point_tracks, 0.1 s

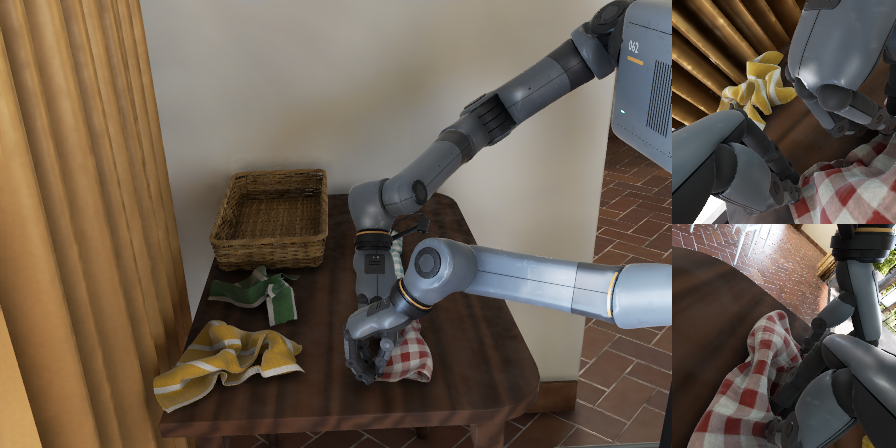R 82 181 1158, 3 92 40, -5 40 -92, 6, tips 16 25 123, 23 46 123, 6 49 124, -13 48 121. L 57 222 1062, 4 91 40, 98 4 -19, 0, tips 16 -38 125, 24 -51 125, 6 -49 125, -13 -48 121. Base. Camera 648, -4 -92 -40
0: (382.7, 266.0, 1.110)
1: (382.7, 324.7, 1.170)
2: (382.8, 332.9, 1.146)
3: (0.016, 0.025, 0.123)
4: (0.023, 0.046, 0.123)
5: (0.006, 0.049, 0.124)
6: (-0.013, 0.048, 0.121)
10: (370.0, 298.5, 1.013)
11: (377.6, 365.6, 1.060)
12: (365.0, 364.6, 1.064)
13: (0.016, -0.038, 0.125)
14: (0.024, -0.051, 0.125)
15: (0.006, -0.049, 0.125)
16: (-0.013, -0.048, 0.121)
base: (0.000, 0.000, 0.000)

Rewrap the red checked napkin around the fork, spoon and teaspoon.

0: (382.4, 267.5, 1.112)
1: (382.7, 327.3, 1.168)
2: (382.8, 333.6, 1.150)
3: (0.019, 0.048, 0.117)
4: (0.022, 0.038, 0.120)
5: (0.006, 0.043, 0.122)
6: (-0.013, 0.048, 0.120)
10: (369.2, 298.0, 1.013)
11: (376.9, 365.2, 1.060)
12: (364.2, 364.1, 1.063)
13: (0.017, -0.049, 0.121)
14: (0.023, -0.044, 0.123)
15: (0.006, -0.045, 0.123)
16: (-0.012, -0.048, 0.121)
